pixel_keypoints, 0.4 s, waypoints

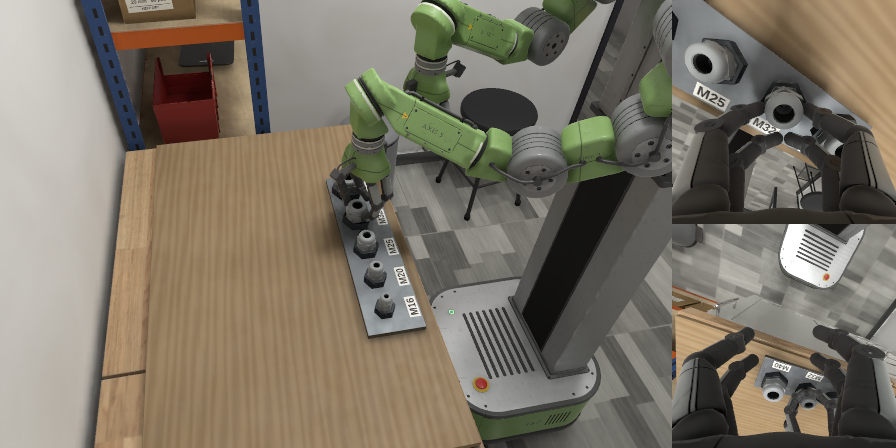R 178 -195 1159, -1 69 72, 56 60 -57, 65, tips 18 -40 147, 18 40 147, -18 40 147, -18 -40 147. L 56 -41 1111, -1 69 72, -69 -53 49, 40, tips 18 28 147, 18 -28 147, -18 -8 141, -18 8 141. Base. Camera 832, 1 -69 -72

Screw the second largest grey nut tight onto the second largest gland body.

R590287500571347498595376502t500500500i500500500m500501500 L525395500504460491539468509t500507500i500494500m500478505r500522505 B500500500
